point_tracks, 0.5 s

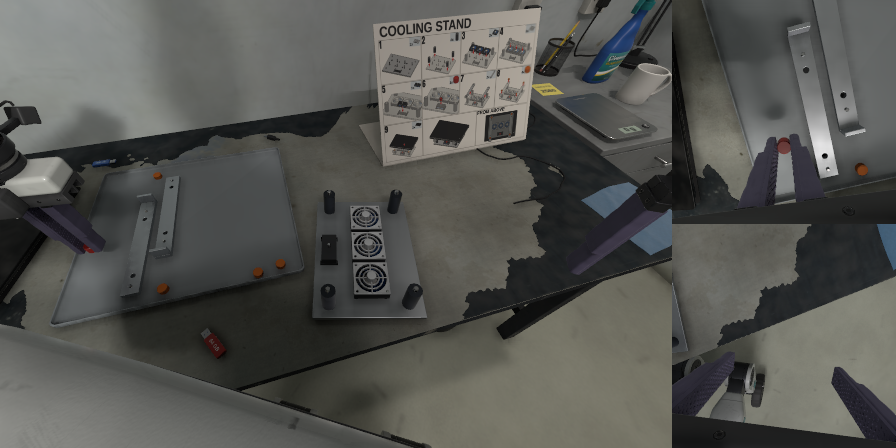R 366 60 337, 0 62 78, 97 20 -16, 128. L -431 35 490, 0 62 79, 99 -12 10, 17. Base. Head 15 52. Camera 468, 0 -62 -78
0: (760.5, 205.7, 0.243)
1: (573.5, 259.5, 0.348)
2: (714.6, 287.3, 0.325)
10: (27.9, 195.1, 0.396)
11: (98.2, 241.7, 0.492)
12: (75.7, 244.4, 0.488)
base: (0.000, 0.000, 0.000)
head: (0.253, 0.901)

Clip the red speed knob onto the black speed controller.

0: (760.3, 205.7, 0.243)
1: (573.4, 259.5, 0.348)
2: (714.4, 287.3, 0.325)
10: (98.8, 163.5, 0.384)
11: (151.3, 218.4, 0.479)
12: (138.8, 220.0, 0.477)
head: (0.252, 0.900)
